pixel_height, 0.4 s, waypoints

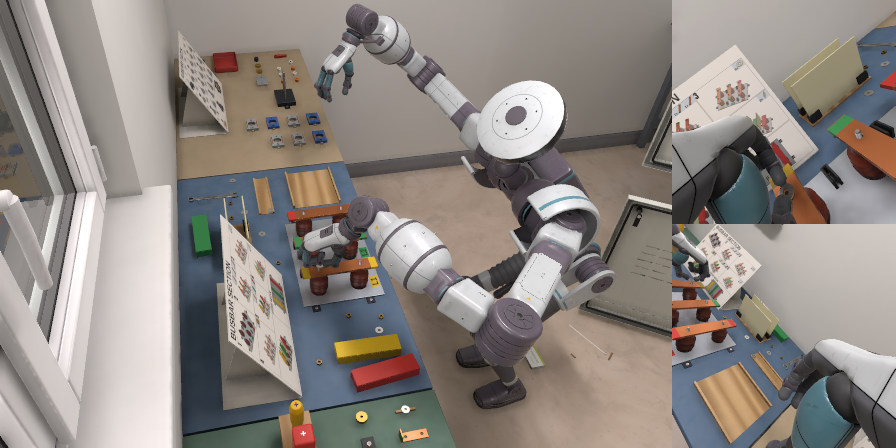R 18 960 1762, 0 100 0, -80 0 -60, 52, tips 21 22 153, 30 94 155, 6 94 154. L -29 1156 1125, -5 100 -1, 100 5 4, 5, tips 24 -39 133, 27 -73 136, 9 -55 85. Base. Camera 1262, 1 66 75, 100 -2 0

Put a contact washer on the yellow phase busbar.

R335092301500500500501t500500500i500501500 L317268098500500500495t500497499i500504498m500500500 B500500500
